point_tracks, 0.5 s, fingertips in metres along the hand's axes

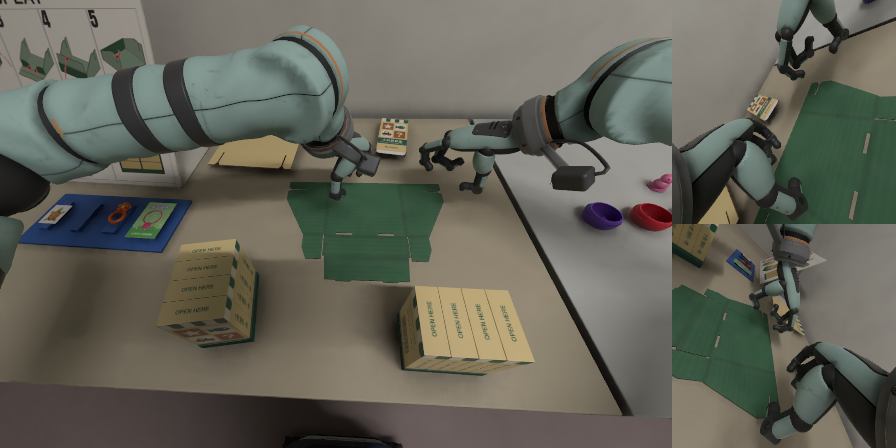R 170 -69 384, -9 54 84, -79 -56 27, 30, tips 13 10 91, 13 68 91, 6 37 63. L 24 -61 399, -2 66 75, -51 64 -57, 30, tips 13 -10 91, 13 -68 91, 5 -37 62. Base. Head 3 29. Camera 326, -2 -61 -80
0: (490.6, 108.5, 0.283)
1: (457.2, 187.6, 0.377)
2: (428.6, 171.6, 0.391)
3 thumb: (0.013, 0.010, 0.091)
4 index: (0.013, 0.068, 0.091)
5 middle: (0.006, 0.037, 0.063)
10: (355.7, 112.5, 0.308)
11: (342.1, 194.4, 0.385)
12: (356.6, 177.5, 0.413)
13 thumb: (0.013, -0.010, 0.091)
14 index: (0.013, -0.068, 0.091)
15 middle: (0.005, -0.037, 0.062)
base: (0.000, 0.000, 0.000)
head: (0.049, 0.497)

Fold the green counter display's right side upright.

0: (481.6, 125.7, 0.300)
1: (452.0, 197.2, 0.394)
2: (424.6, 181.5, 0.408)
3 thumb: (0.013, 0.010, 0.090)
4 index: (0.013, 0.069, 0.091)
10: (353.8, 142.0, 0.342)
11: (341.7, 212.0, 0.418)
12: (355.2, 195.2, 0.447)
13 thumb: (0.013, -0.010, 0.090)
15 middle: (0.005, -0.037, 0.063)
